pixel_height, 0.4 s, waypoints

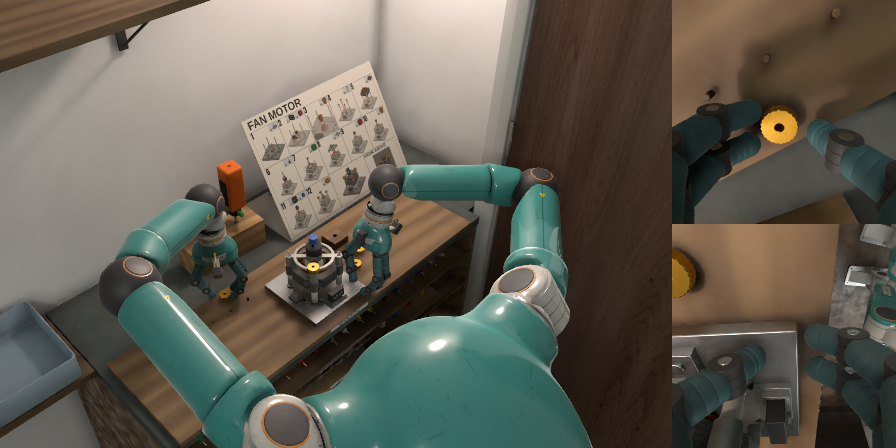R 42 1004 1018, -21 96 -19, 71 1 -71, 24, tips 0 -20 144, 12 21 146, -12 22 147. L -248 1010 1000, 3 100 0, -98 3 -18, 28, tips 0 23 145, 12 -22 147, -12 -22 147. Base. Camera 1046, -1 64 77, 100 1 0

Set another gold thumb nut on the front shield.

R361284031499499498504t500496502i500500500m500500500 L222291030500500500487t500494500i500508500m500508500 B500500500
